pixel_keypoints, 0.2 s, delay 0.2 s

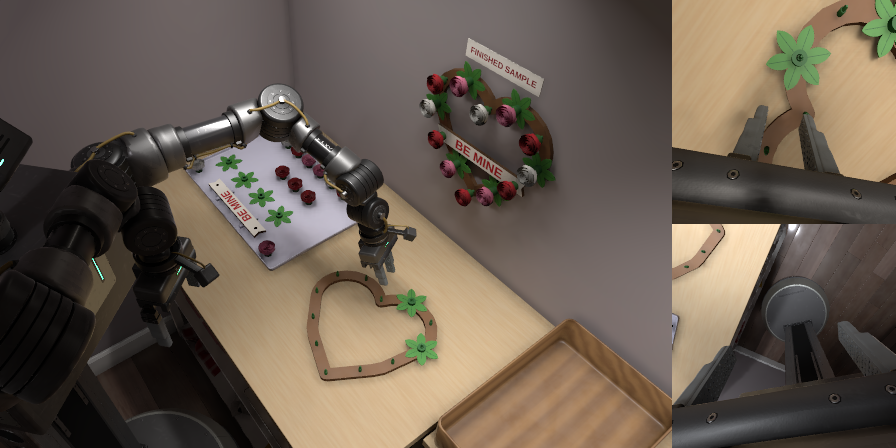R -257 139 940, 2 69 73, -22 71 -67, 110. L 126 124 1417, 26 75 61, -46 65 -61, 35. Base. Camera 1190, -2 -69 -72

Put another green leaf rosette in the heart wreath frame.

R326555501359579501327675501 L516479546523542546530520546 B500500500
